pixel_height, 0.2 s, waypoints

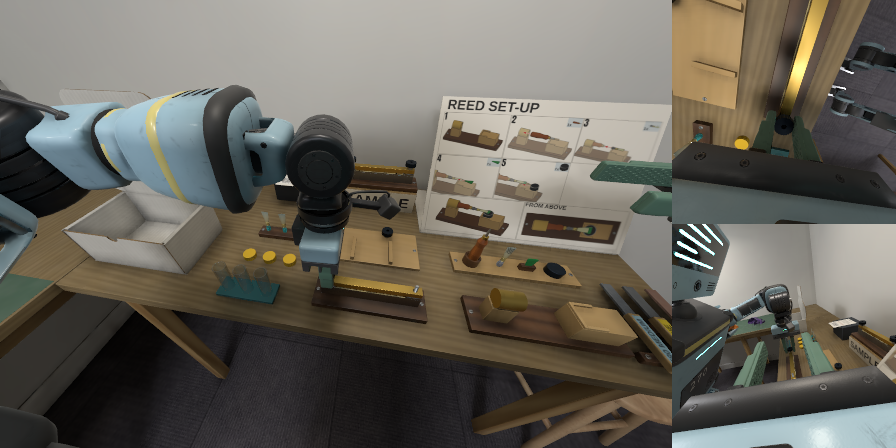R 294 120 191, -98 0 17, 17 -1 98, 48. L -13 315 228, 1 100 -1, -13 -1 -99, 24. Base. Camera 380, 0 67 75, 100 0 0

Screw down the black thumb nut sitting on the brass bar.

R629185260500500500500 L326272064501560500476 B500500500
